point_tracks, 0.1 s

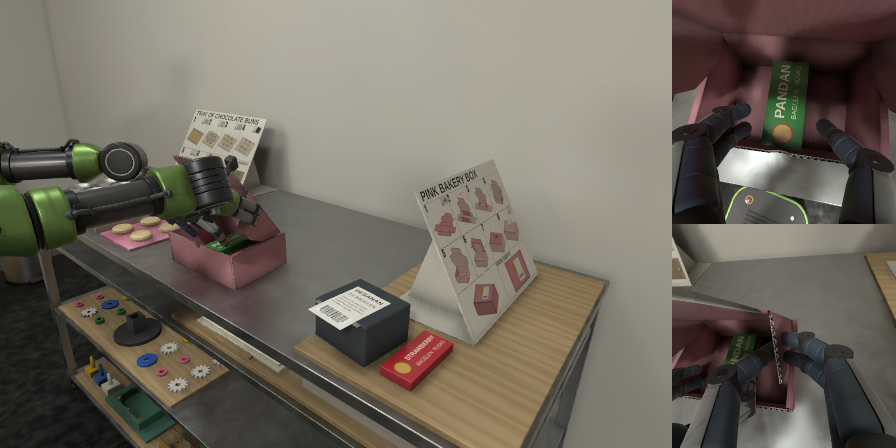R -183 -18 910, 37 27 89, 87 23 -43, 0, tips 0 -10 144, 12 4 144, -12 5 143. L -284 23 972, 27 54 80, 82 31 -49, 72, tips 0 45 146, 12 -44 147, -12 -44 147. Base. Camera 463, 2 -94 -35
0: (211.8, 195.8, 0.804)
1: (243.7, 213.3, 0.915)
2: (251.2, 215.3, 0.906)
3: (0.000, -0.010, 0.144)
4: (0.012, 0.004, 0.144)
5: (-0.012, 0.005, 0.143)
10: (177.9, 202.3, 0.876)
11: (222.1, 240.2, 0.949)
12: (194.3, 227.1, 0.994)
13: (0.000, 0.045, 0.146)
14: (0.012, -0.044, 0.147)
15: (-0.012, -0.044, 0.147)
base: (0.000, 0.000, 0.000)

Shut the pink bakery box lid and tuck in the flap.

0: (211.7, 195.8, 0.803)
1: (243.6, 213.2, 0.915)
2: (251.2, 215.2, 0.906)
3: (0.000, 0.009, 0.135)
4: (0.012, -0.020, 0.129)
5: (-0.012, 0.000, 0.141)
10: (187.6, 211.9, 0.901)
11: (230.0, 248.1, 0.974)
12: (202.4, 234.9, 1.019)
13: (0.000, 0.046, 0.146)
